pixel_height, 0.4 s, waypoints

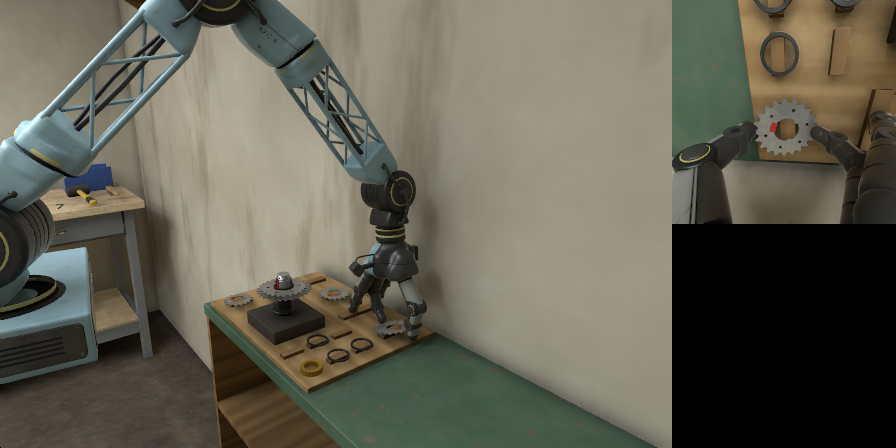R 116 466 879, 6 100 -7, -52 9 85, 72, tips 0 -50 176, 30 114 166, 0 46 176, -30 113 167. Camera 505, 0 28 96, 100 2 0

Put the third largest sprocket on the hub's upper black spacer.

R395318045500500500485t500506500i500488507m500491498r500492505
